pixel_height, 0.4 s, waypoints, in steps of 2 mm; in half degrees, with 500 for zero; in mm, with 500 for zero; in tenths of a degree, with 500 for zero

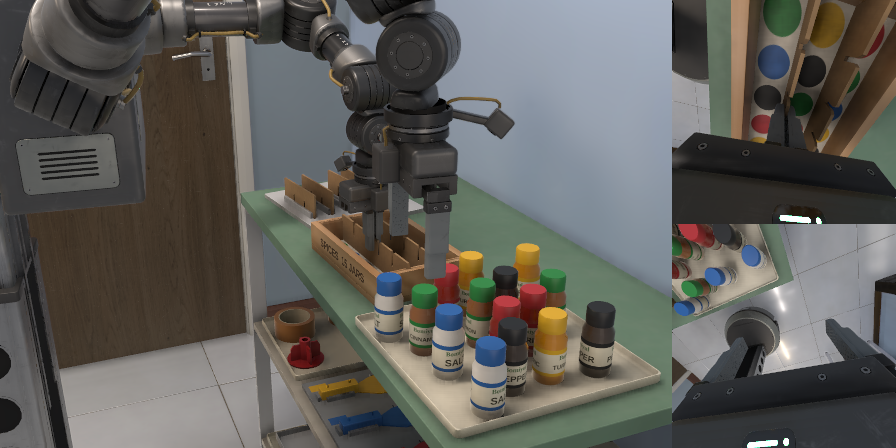R 80 323 761, 0 100 0, 23 0 -97, 110. L 56 540 1282, 1 100 0, 91 -1 41, 2. Base. Camera 1375, -1 36 93, 100 2 0

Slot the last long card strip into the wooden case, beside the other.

R416243526 L372242417501500500514 B500500500
